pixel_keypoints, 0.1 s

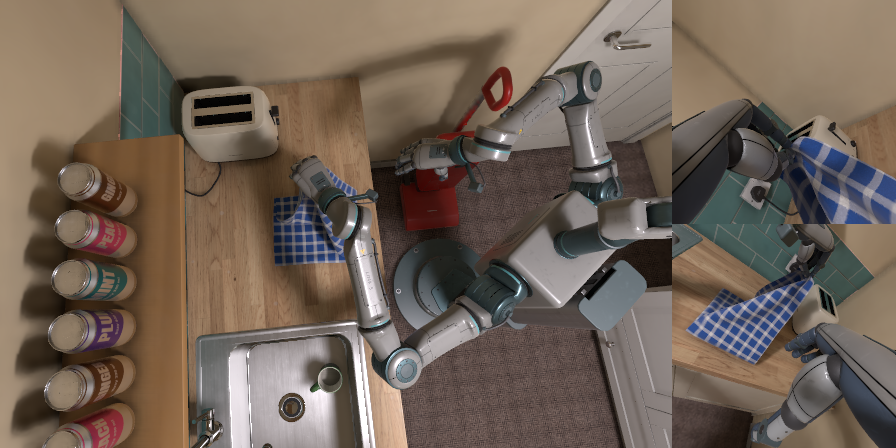R 215 -129 957, 0 22 98, -98 -17 4, 93, tips 15 -10 122, 21 103 119, 4 105 123, -13 105 119, -28 101 98. L -74 -134 932, -38 -18 91, 44 82 35, 0, tips 17 -49 120, 20 -62 122, 3 -48 122, -13 -52 119, -27 -54 107. Camera 1358, 0 -22 -98

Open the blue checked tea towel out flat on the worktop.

R594396500 L496409450475407450472396447t503475484i500516495m502508496r500500500l500500500
